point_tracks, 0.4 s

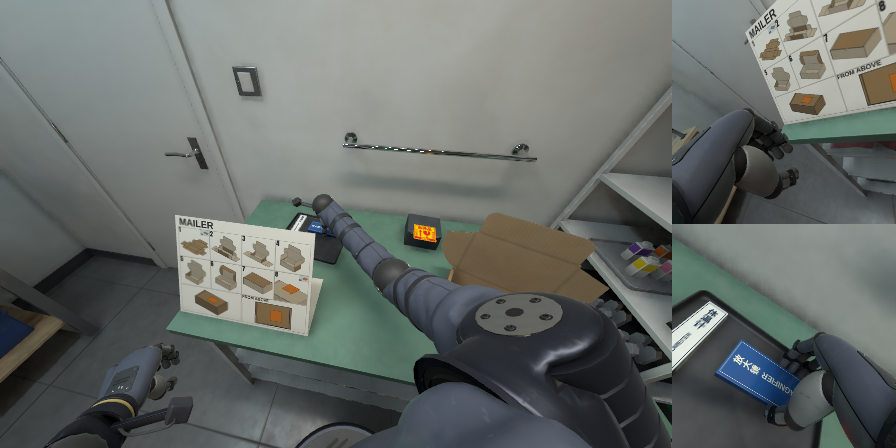R -33 16 908, -5 74 67, 29 -64 72, 51, tips 15 13 125, 21 80 126, 4 80 125, -13 78 122, -28 79 109. L -331 295 450, -9 57 81, 37 78 -51, 18, tips 15 -30 124, 21 -63 125, 4 -63 125, -12 -64 122, -27 -66 109. Base. Head -34 42. Camera 1442, 0 -75 -67
0: (327.8, 203.5, 0.827)
1: (324.1, 232.9, 0.883)
2: (329.6, 221.4, 0.934)
3: (0.015, 0.013, 0.125)
4: (0.021, 0.080, 0.126)
5: (0.004, 0.080, 0.125)
6: (-0.013, 0.078, 0.122)
7: (-0.028, 0.079, 0.109)
10: (131.6, 367.0, 0.352)
11: (170.3, 380.7, 0.440)
12: (170.3, 359.7, 0.459)
13: (0.015, -0.030, 0.124)
14: (0.021, -0.063, 0.125)
15: (0.004, -0.063, 0.125)
16: (-0.012, -0.064, 0.122)
17: (-0.027, -0.066, 0.109)
base: (0.000, 0.000, 0.000)
head: (-0.600, 0.730)

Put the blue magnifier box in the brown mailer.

0: (327.6, 199.5, 0.816)
1: (324.6, 228.1, 0.877)
2: (328.9, 219.5, 0.916)
3: (0.016, 0.041, 0.119)
4: (0.021, 0.064, 0.123)
5: (0.004, 0.071, 0.123)
6: (-0.012, 0.074, 0.121)
7: (-0.028, 0.075, 0.109)
10: (131.7, 367.0, 0.352)
11: (170.3, 380.9, 0.440)
12: (170.4, 359.5, 0.459)
17: (-0.027, -0.065, 0.109)
